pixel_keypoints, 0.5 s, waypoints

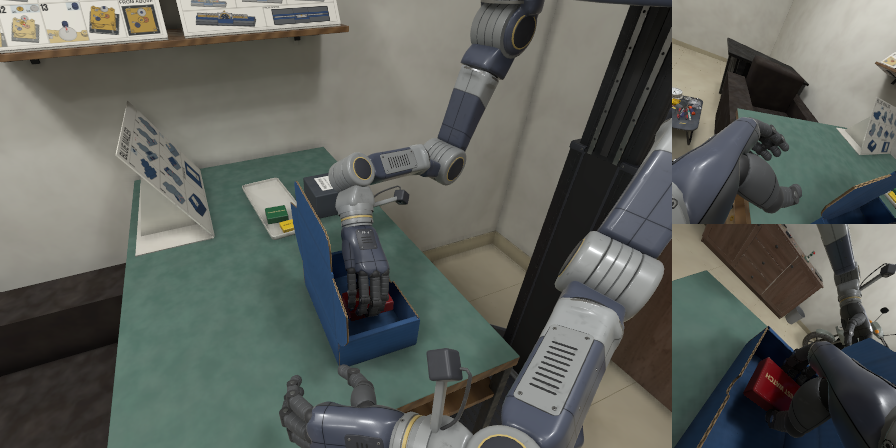R 58 140 707, -10 90 43, 32 44 -84, 50, tips 15 14 124, 21 78 125, 5 79 126, -13 79 121, -27 75 109. L -19 203 488, -29 -13 95, 95 -20 26, 48, tips 15 -15 124, 21 -78 126, 4 -78 125, -13 -79 121, -28 -81 109. Base. Camera 1387, -2 -82 -57

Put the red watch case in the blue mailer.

R536552535522618522533645542t500525495i500486498m499493498r500497500l500501500 L514826500511718501457744499t500500500i500500500m500500500r500500500l501500500 B500500500
